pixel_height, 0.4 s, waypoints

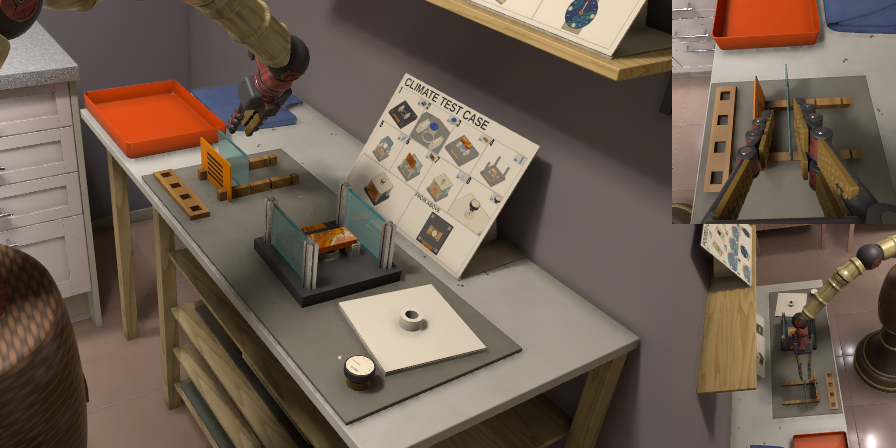R -154 668 1495, -36 75 55, 84 1 53, 23. Camera 836, 4 52 86, 100 -7 0

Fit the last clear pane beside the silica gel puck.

R236129142501501500500
